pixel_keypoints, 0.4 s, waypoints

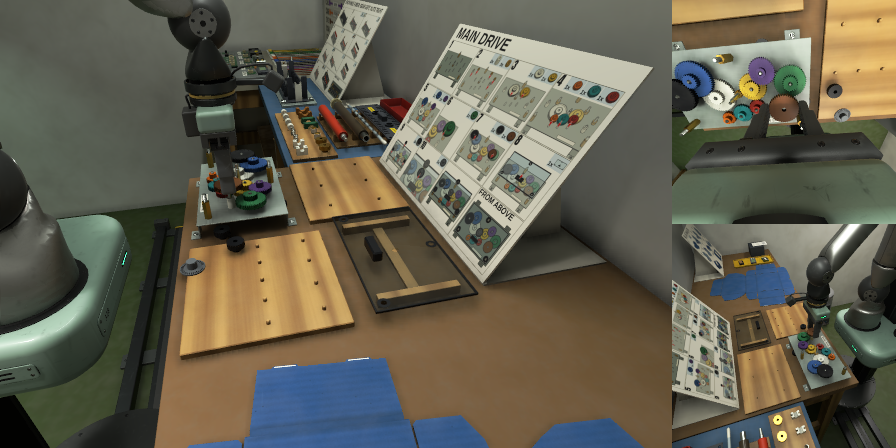R -169 -70 651, 2 85 53, 24 51 -83, 42. Base. Camera 362, -2 -85 -53

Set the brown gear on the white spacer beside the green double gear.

R380331513393432508394456515 B500500500
